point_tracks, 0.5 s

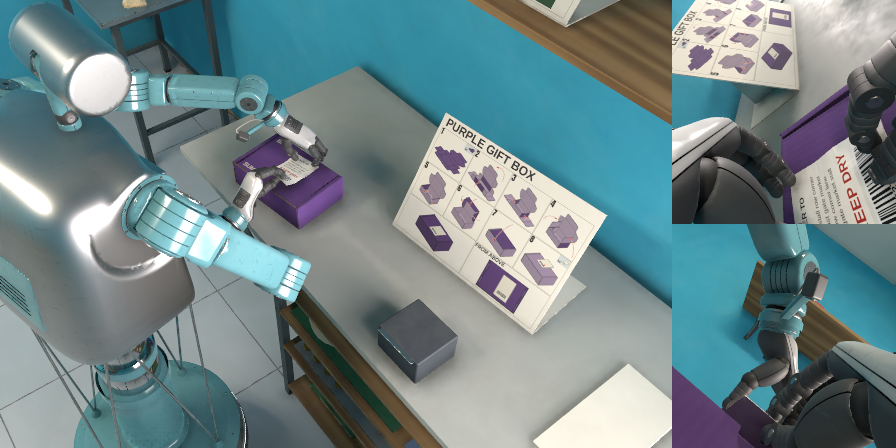R -138 -113 1717, 67 -33 66, 19 -79 -58, 0, tips 17 41 123, 23 50 124, 4 52 124. L -76 -159 1765, 11 50 86, -94 -22 25, 36, tips 15 -22 124, 21 -72 125, 4 -72 125. Base. Camera 2091, -1 -67 -74
0: (238.4, 190.6, 1.637)
1: (276.3, 179.1, 1.723)
2: (277.5, 172.1, 1.711)
3: (0.017, 0.041, 0.123)
4: (0.023, 0.050, 0.124)
5: (0.004, 0.052, 0.124)
10: (296.4, 127.6, 1.662)
11: (293.3, 155.6, 1.772)
12: (314.6, 160.1, 1.758)
13: (0.015, -0.022, 0.124)
14: (0.021, -0.072, 0.125)
15: (0.004, -0.072, 0.125)
base: (0.000, 0.000, 0.000)

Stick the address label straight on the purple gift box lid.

0: (238.7, 190.6, 1.637)
1: (276.5, 179.4, 1.723)
2: (277.8, 172.2, 1.711)
3: (0.016, 0.056, 0.117)
4: (0.020, 0.038, 0.118)
5: (0.005, 0.046, 0.122)
10: (293.2, 127.4, 1.653)
11: (290.3, 155.5, 1.763)
12: (311.7, 160.0, 1.749)
13: (0.015, -0.021, 0.124)
